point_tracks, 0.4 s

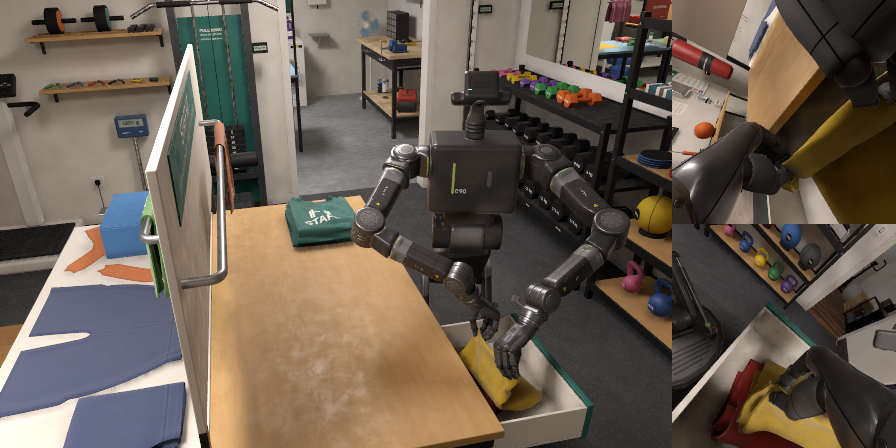R 438 331 1645, -6 94 34, 99 0 17, 2, tips 22 35 125, 21 52 126, 8 51 126, -13 48 122, -28 49 109. L 472 404 1478, 9 99 11, 96 -11 26, 1, tips 12 -38 124, 23 -55 125, 3 -53 127, -13 -47 122, -27 -49 110. Base. Camera 1837, -3 -90 -44
0: (485.6, 296.9, 1.604)
1: (476.1, 332.3, 1.643)
2: (482.9, 332.1, 1.647)
3: (0.022, 0.035, 0.125)
4: (0.021, 0.052, 0.126)
5: (0.008, 0.051, 0.126)
6: (-0.013, 0.048, 0.122)
7: (-0.028, 0.049, 0.109)
10: (506.0, 328.6, 1.465)
11: (511.8, 370.6, 1.481)
12: (505.0, 372.0, 1.475)
13: (0.012, -0.038, 0.124)
14: (0.023, -0.055, 0.125)
15: (0.003, -0.053, 0.127)
16: (-0.013, -0.047, 0.122)
17: (-0.027, -0.049, 0.110)
base: (0.000, 0.000, 0.000)

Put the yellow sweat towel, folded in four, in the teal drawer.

0: (494.7, 297.4, 1.614)
1: (484.7, 332.6, 1.653)
2: (490.9, 332.4, 1.656)
3: (0.020, 0.073, 0.106)
4: (0.019, 0.029, 0.115)
5: (0.005, 0.039, 0.119)
6: (-0.012, 0.048, 0.122)
10: (517.2, 328.6, 1.473)
11: (521.6, 370.6, 1.488)
12: (515.3, 371.9, 1.482)
13: (0.019, -0.074, 0.106)
14: (0.020, -0.039, 0.118)
15: (0.005, -0.039, 0.120)
16: (-0.013, -0.048, 0.122)
